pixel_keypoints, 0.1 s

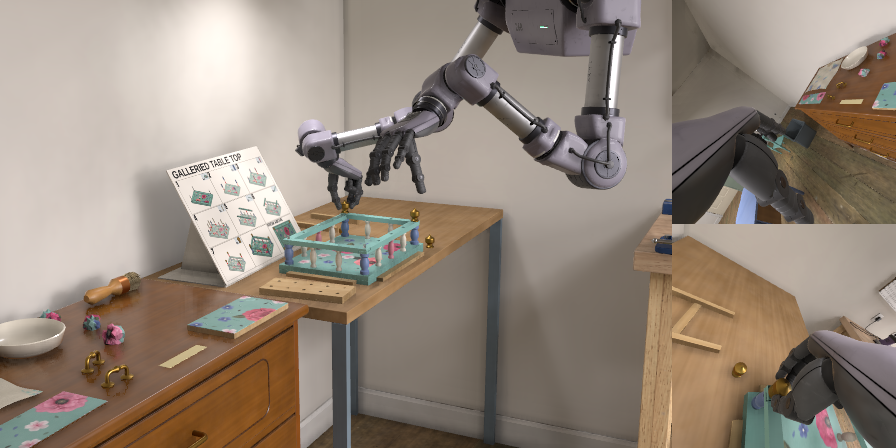R 23 -55 2379, 3 97 23, 83 -15 54, 18, tips 14 29 124, 22 63 125, 5 63 126, -12 43 56, -28 40 50. L 110 -73 1565, -3 99 -13, 77 11 63, 96, tips 15 12 123, 26 -105 124, 5 -106 125, -16 -106 122, -40 -102 103. Base. Camera 604, -1 -97 -23

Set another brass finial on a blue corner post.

R506404500504469502511468498t504512497i500494498m500492496r500500500l500500500 L562340500 B500500500
